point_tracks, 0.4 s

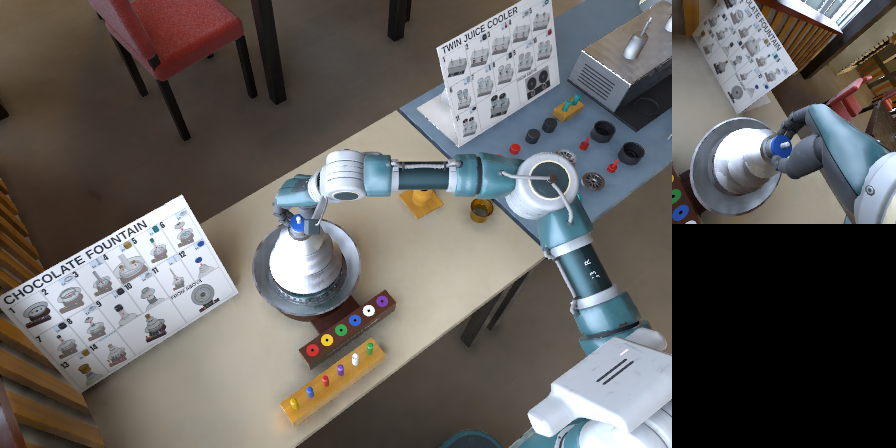R -75 -4 1078, 5 51 86, -91 -33 25, 32, tips 14 24 124, 23 70 125, 6 72 125, -10 43 56, -22 42 51. Base. Camera 1222, -3 -51 -86
0: (291.4, 187.6, 0.975)
1: (309.8, 225.4, 1.071)
2: (287.1, 217.1, 1.084)
3: (0.014, 0.024, 0.124)
4: (0.023, 0.070, 0.125)
5: (0.006, 0.072, 0.125)
6: (-0.010, 0.043, 0.056)
7: (-0.022, 0.042, 0.051)
base: (0.000, 0.000, 0.000)

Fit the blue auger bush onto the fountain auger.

0: (291.4, 187.7, 0.975)
1: (311.3, 226.1, 1.070)
2: (285.6, 216.7, 1.085)
3: (0.014, 0.020, 0.124)
4: (0.024, 0.074, 0.125)
5: (0.006, 0.076, 0.125)
